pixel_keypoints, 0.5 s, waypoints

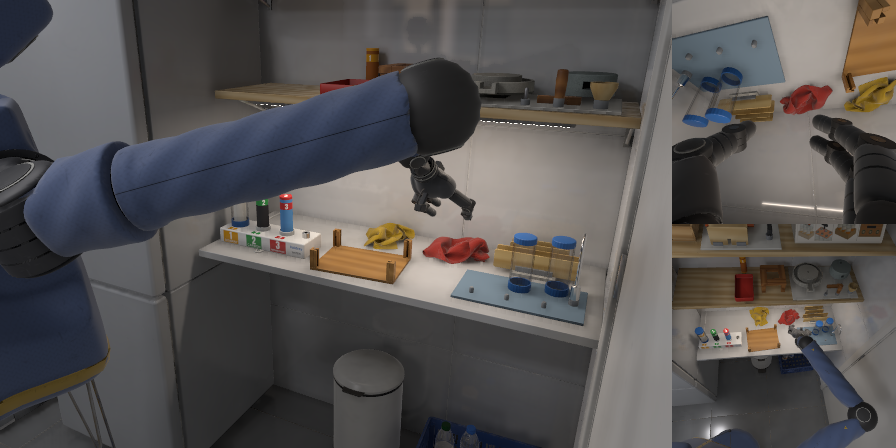R 291 -36 1365, 46 47 75, -76 -24 61, 72, tips 0 -48 176, 15 46 178, -15 46 178. Base. Camera 652, 0 -94 -34

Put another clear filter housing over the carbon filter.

R667470483699516474663500484t500500500i500501500m500500500 B500500500
